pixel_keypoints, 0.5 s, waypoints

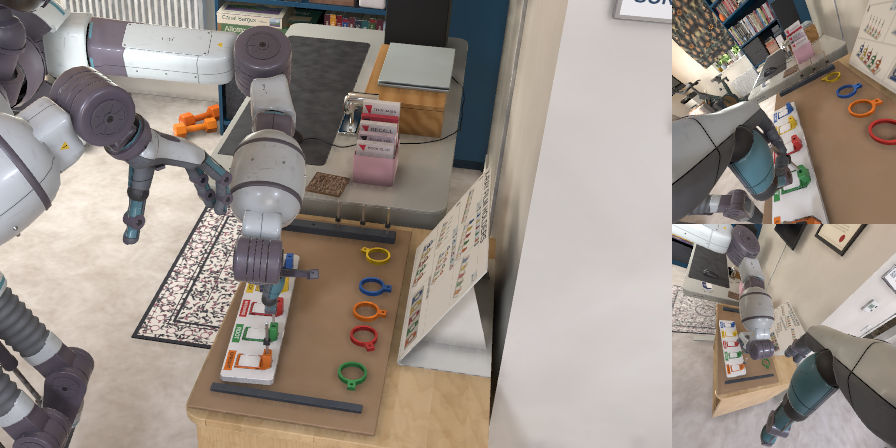R -239 -12 1287, -4 83 55, 75 -35 57, 119, tips 21 -14 152, 30 130 154, 6 130 155. L -132 160 1779, -4 77 64, 6 64 -76, 0, tips 24 -46 132, 28 -67 135, 9 -56 79. Camera 1230, 3 -83 -55

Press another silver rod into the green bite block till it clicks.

R333380500t500500500i500500500m500500500 L434555503435624503435615503t501495498i500504498m500500500
